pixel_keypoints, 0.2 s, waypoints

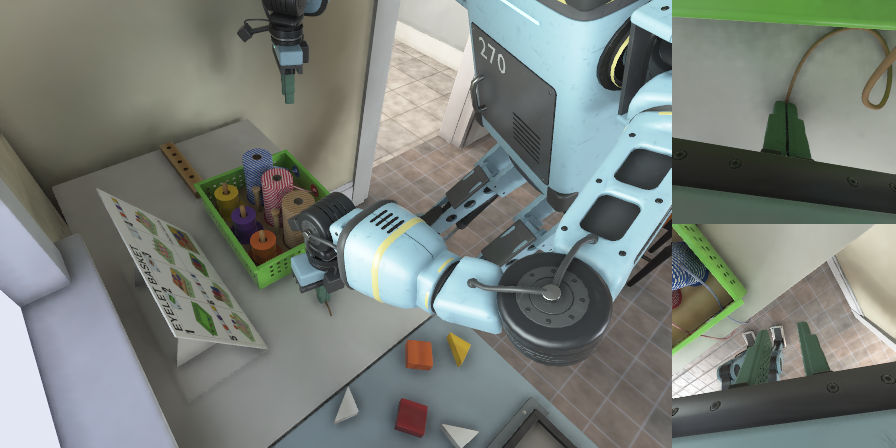R -112 -303 877, -7 67 74, -26 -73 63, 30. L -23 136 722, -6 67 74, 90 -29 34, 0. Base. Camera 1327, 6 -66 -75

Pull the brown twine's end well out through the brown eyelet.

R450226500453313500449297500 L489548500491603499483607501 B500500500
